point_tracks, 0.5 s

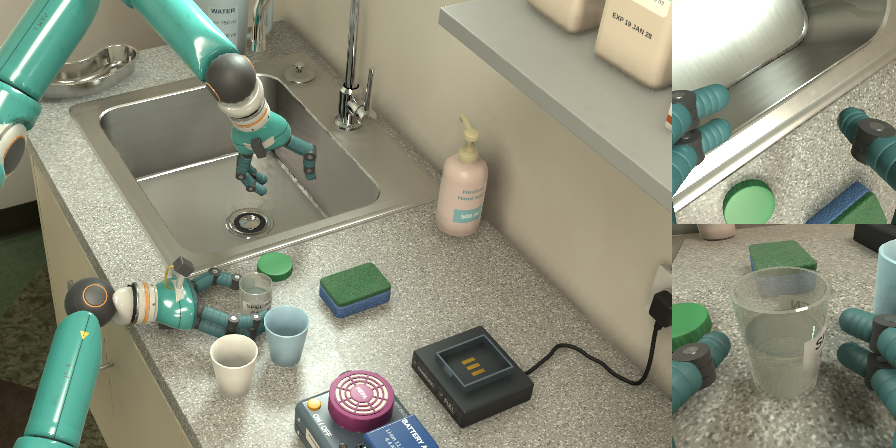R -124 116 1548, 92 2 38, 29 61 -74, 65, tips 0 -42 145, 12 41 147, -12 41 147. L -83 -75 1682, 29 57 77, 96 -18 -22, 65, tips 0 42 146, 12 -40 147, -12 -40 147. Camera 2015, 5 -77 -63
0: (170.9, 301.8, 1.503)
1: (244.4, 282.5, 1.580)
2: (257.7, 321.1, 1.517)
3: (0.000, -0.042, 0.145)
4: (0.012, 0.041, 0.147)
5: (-0.012, 0.041, 0.147)
10: (257.6, 128.4, 1.590)
11: (308.7, 171.2, 1.673)
12: (258.5, 181.5, 1.692)
13: (0.000, 0.042, 0.146)
14: (0.012, -0.040, 0.147)
15: (-0.012, -0.040, 0.147)

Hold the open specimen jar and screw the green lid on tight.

0: (170.8, 301.7, 1.502)
1: (244.3, 282.3, 1.580)
2: (257.7, 321.0, 1.516)
10: (271.2, 162.8, 1.541)
11: (303.5, 219.7, 1.626)
12: (248.5, 226.2, 1.618)
14: (0.012, -0.041, 0.147)
15: (-0.012, -0.040, 0.146)
